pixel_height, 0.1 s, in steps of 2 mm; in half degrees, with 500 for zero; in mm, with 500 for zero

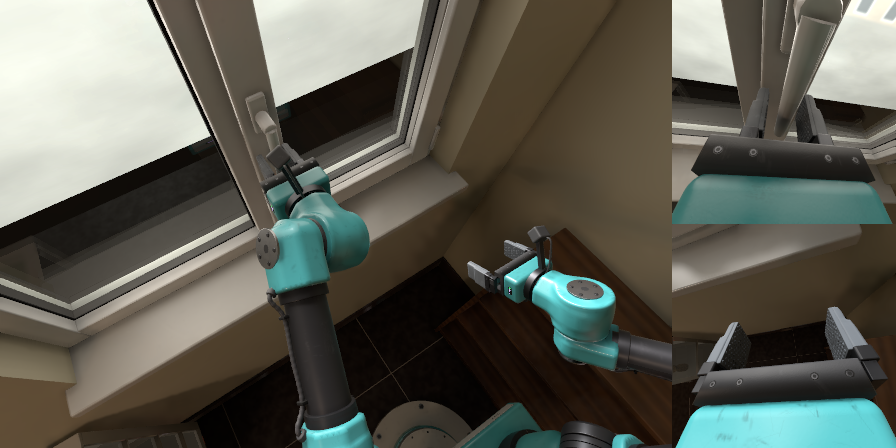R 328 699 280, -43 59 69, 87 6 49, 94. L -105 473 370, -52 12 85, 85 0 52, 36. Camera 1957, -1 88 47, 100 1 0

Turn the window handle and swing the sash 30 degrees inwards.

R491259629 L275159742500500500464
